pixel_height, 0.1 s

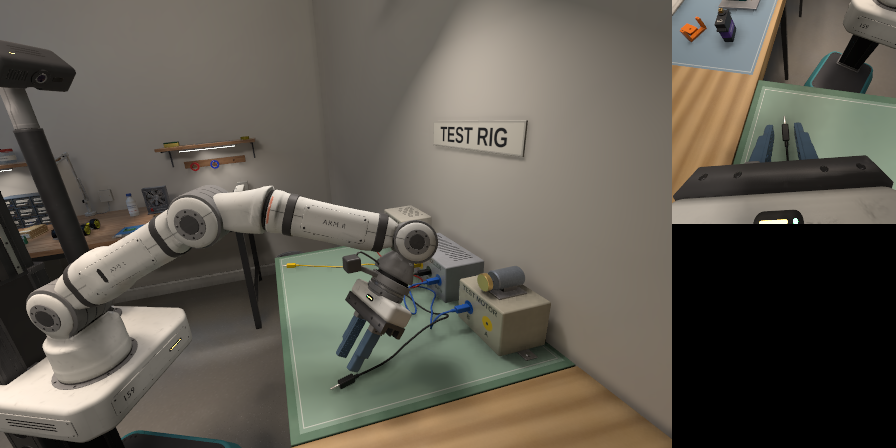R -12 387 421, -55 78 -29, -46 0 89, 28. Camera 442, -3 33 94, 100 9 0

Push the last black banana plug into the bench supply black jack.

R348366033
